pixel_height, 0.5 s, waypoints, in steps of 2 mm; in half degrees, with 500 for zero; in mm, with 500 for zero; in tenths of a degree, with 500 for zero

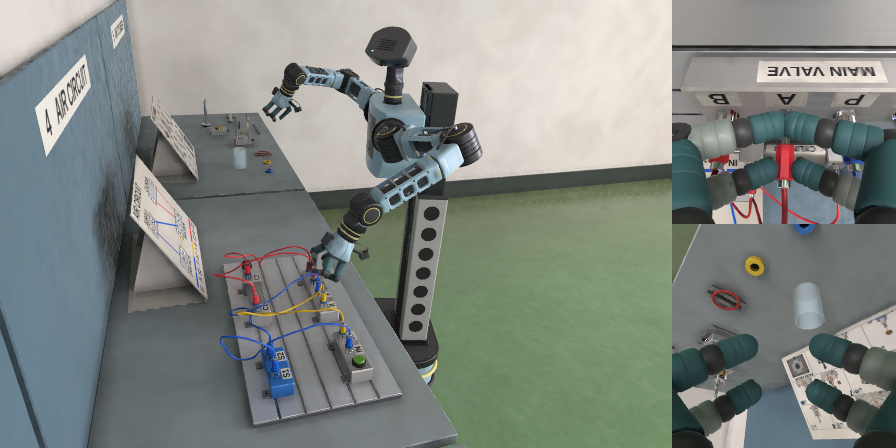R -237 543 2009, -43 87 24, -49 0 -87, 29, tips 19 -23 109, 19 23 109, -19 23 109, -19 -23 109. L -21 700 1077, -53 84 -15, 28 0 -96, 0, tips 19 5 107, 19 -5 107, -19 -11 108, -19 12 108. Base. Camera 1586, 2 45 89, 100 -4 0

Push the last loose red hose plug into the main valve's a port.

R272118522500500500499t500500500i500500500m500500500r500500500 L315280438499500500500t500492493i500513489m500516487r500484488 B500501500
